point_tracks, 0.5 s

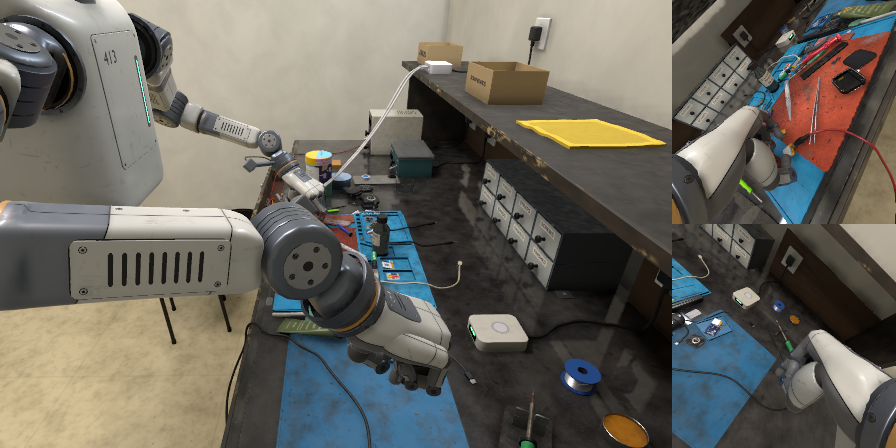R 64 164 445, -1 85 53, 97 -11 20, 0, tips 21 44 80, 17 47 124, 6 44 74, -10 41 66, -22 39 60. L -67 -2 1050, 9 91 39, -84 -14 52, 15, tips 17 -26 106, 17 -69 108, 6 -43 74, -10 -40 66, -22 -39 60. Camera 506, 1 -89 -46
0: (406.4, 290.6, 0.381)
1: (386.0, 377.1, 0.443)
2: (403.6, 373.7, 0.447)
3: (0.021, 0.044, 0.080)
4: (0.017, 0.047, 0.124)
5: (0.006, 0.044, 0.074)
6: (-0.010, 0.041, 0.066)
7: (-0.022, 0.039, 0.060)
10: (302.7, 176.9, 1.002)
11: (302.8, 221.4, 1.059)
12: (314.1, 223.4, 1.040)
13: (0.017, -0.026, 0.106)
14: (0.017, -0.069, 0.108)
15: (0.006, -0.043, 0.074)
16: (-0.010, -0.040, 0.066)
17: (-0.022, -0.039, 0.060)

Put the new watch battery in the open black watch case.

0: (406.4, 290.6, 0.381)
1: (386.0, 377.2, 0.443)
2: (403.6, 373.7, 0.447)
4: (0.017, 0.048, 0.125)
5: (0.006, 0.044, 0.075)
7: (-0.022, 0.038, 0.060)
10: (303.1, 181.7, 1.009)
11: (303.1, 225.6, 1.065)
12: (314.4, 227.7, 1.047)
13: (0.017, -0.025, 0.106)
14: (0.017, -0.068, 0.108)
17: (-0.021, -0.039, 0.060)
